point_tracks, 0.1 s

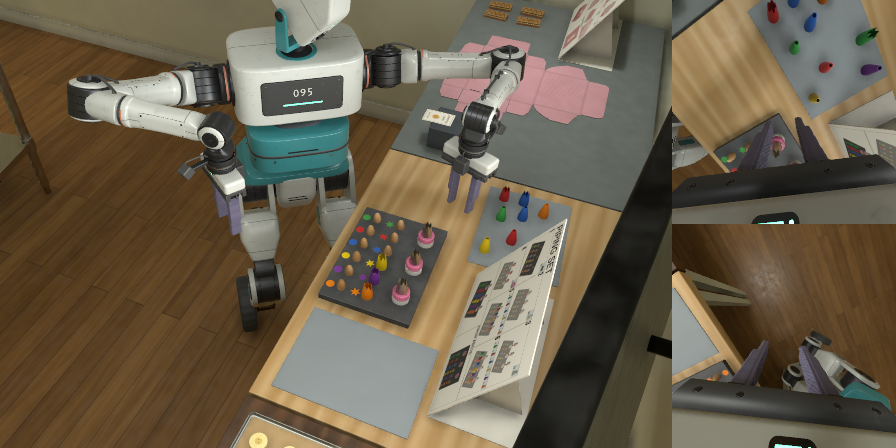R -248 -9 1473, -2 70 71, -53 -61 58, 57. L 313 -54 1596, -2 71 71, 71 51 -49, 42. Base. Camera 1223, 2 -70 -71
0: (222.9, 180.5, 1.387)
1: (235.6, 229.3, 1.450)
2: (221.1, 209.1, 1.495)
10: (467.4, 164.6, 1.511)
11: (469.4, 207.6, 1.581)
12: (449.6, 195.5, 1.611)
base: (0.000, 0.000, 0.000)

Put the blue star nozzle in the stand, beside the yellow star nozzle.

0: (222.8, 180.5, 1.387)
1: (235.5, 229.4, 1.450)
2: (221.0, 209.2, 1.495)
10: (484.6, 158.1, 1.531)
11: (485.2, 201.0, 1.600)
12: (466.8, 188.1, 1.634)
